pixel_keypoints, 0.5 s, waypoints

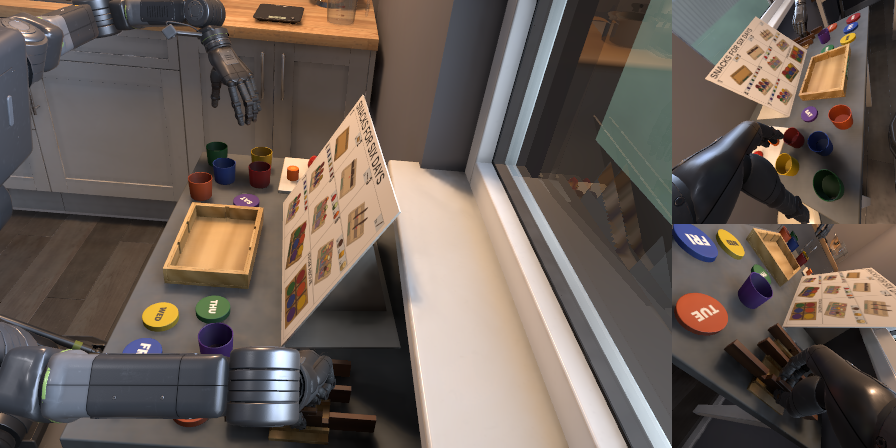R -47 257 705, 18 81 56, 2 -57 82, 4, tips 16 40 124, 21 59 124, 4 59 122, -10 40 66, -21 39 60. L -249 -262 1228, -8 82 57, -68 -46 57, 96, tips 15 12 123, 21 -106 124, 4 -106 125, -13 -107 122, -28 -104 102. Base. Camera 641, 8 -82 -56

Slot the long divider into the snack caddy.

R442666479463769483465751478t501513495i500495498m500494497r500500500l500500500 L391254500 B500500500
